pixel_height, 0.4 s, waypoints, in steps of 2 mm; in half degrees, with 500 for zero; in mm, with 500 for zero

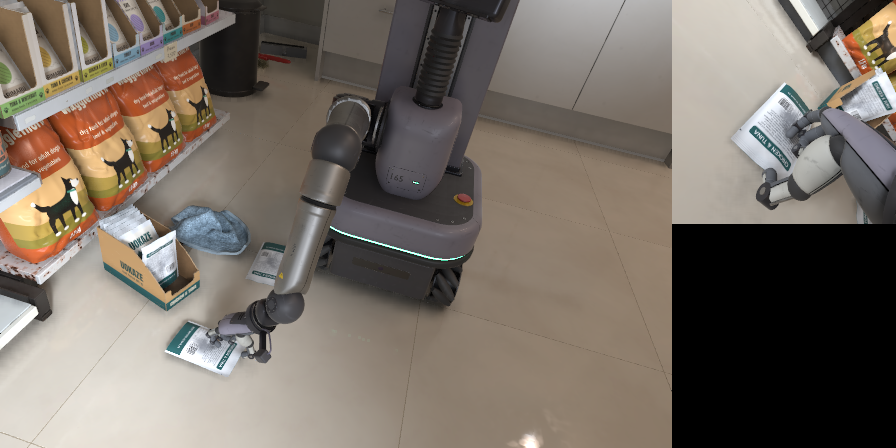R -90 811 613, 0 100 0, -95 0 31, 29, tips 13 11 92, 13 68 93, 5 37 62, -8 33 55. Camera 829, 9 59 80, 99 -16 0

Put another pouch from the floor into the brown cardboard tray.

R230357000500499500501t500499499i500501498m500499500r500500500
